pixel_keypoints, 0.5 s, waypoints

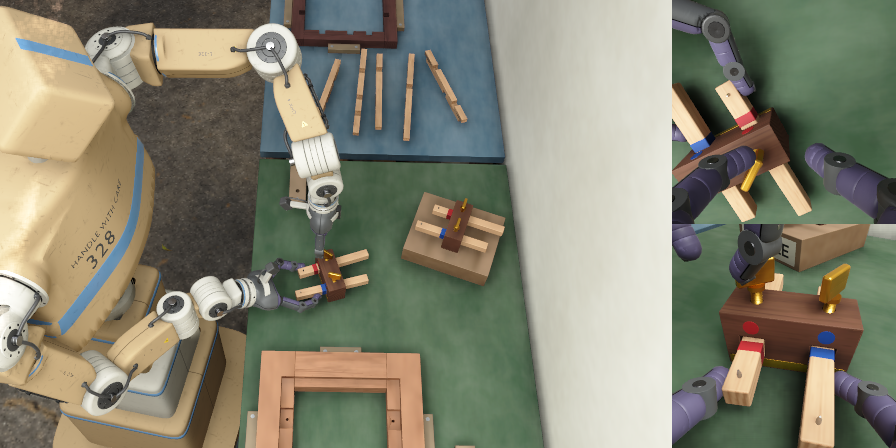R -61 127 1640, 79 -8 61, 43 78 -46, 63, tips 0 -42 146, 0 38 147. L -30 34 1621, -3 52 85, 12 -84 52, 33, tips 0 22 146, 0 -27 148. Base. Camera 1495, 3 -52 -85

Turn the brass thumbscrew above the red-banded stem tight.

R424597500464567498478606502t500514498i500478495 L501476502501508500498534503t500501500i500508498 B500500500
